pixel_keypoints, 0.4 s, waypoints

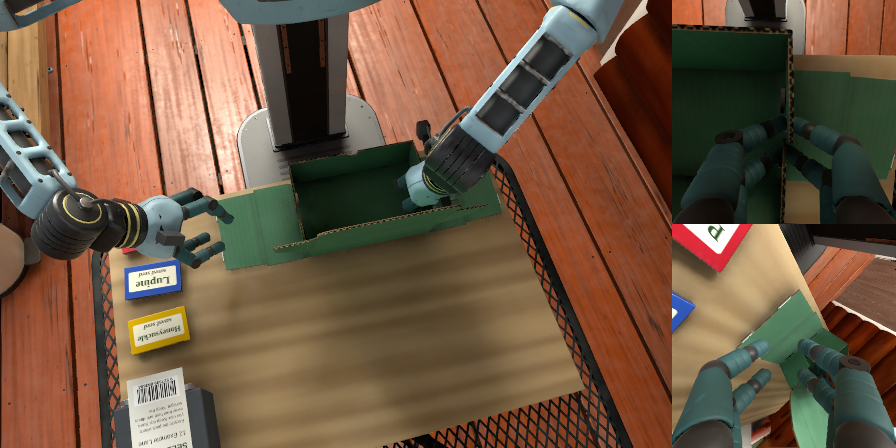R -189 7 796, 59 3 81, 31 -93 -19, 28, tips 19 -22 131, 19 22 131, -19 22 131, -19 -23 131. L 144 -50 878, -7 15 99, 97 -23 10, 0, tips 18 11 128, 19 -3 127, -19 -7 128, -19 7 128. Base. Camera 1560, 0 -40 -92

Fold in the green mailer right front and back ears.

R294519473354513491376497465t500500500i500500500m500500500r500500500 L607452485590454488579458488t500491497i500507497m500512494r500487494 B500501500
